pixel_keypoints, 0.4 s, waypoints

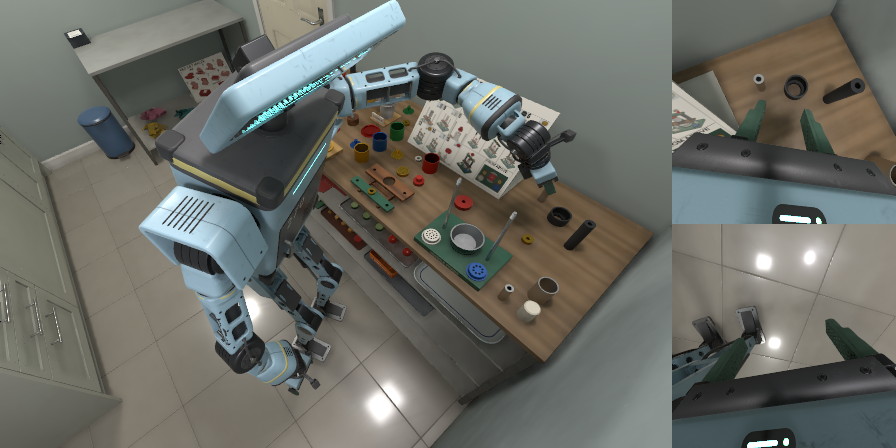R -126 591 1227, 8 60 80, -40 75 -52, 110. L 602 -118 906, 65 42 64, 3 82 -57, 50. Base. Camera 1716, -8 -60 -80

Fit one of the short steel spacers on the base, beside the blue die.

R461715500 L701413581723439573709419566 B500500500
